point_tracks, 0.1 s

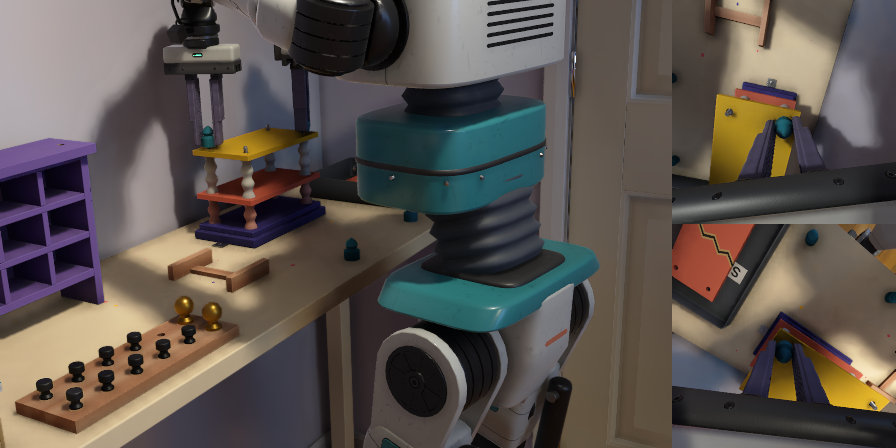R -65 -196 1742, 4 96 29, -10 30 -95, 25. L -231 -156 1635, 4 96 29, -98 -2 19, 26. Base. Camera 510, -4 -96 -29
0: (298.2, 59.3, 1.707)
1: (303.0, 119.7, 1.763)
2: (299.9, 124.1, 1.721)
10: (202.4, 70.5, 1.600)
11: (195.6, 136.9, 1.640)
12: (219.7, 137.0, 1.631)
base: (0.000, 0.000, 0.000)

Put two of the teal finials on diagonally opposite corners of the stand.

0: (298.1, 60.9, 1.708)
1: (302.1, 122.4, 1.752)
2: (300.8, 124.4, 1.733)
10: (202.4, 72.0, 1.601)
11: (202.3, 138.4, 1.638)
12: (213.1, 138.4, 1.634)
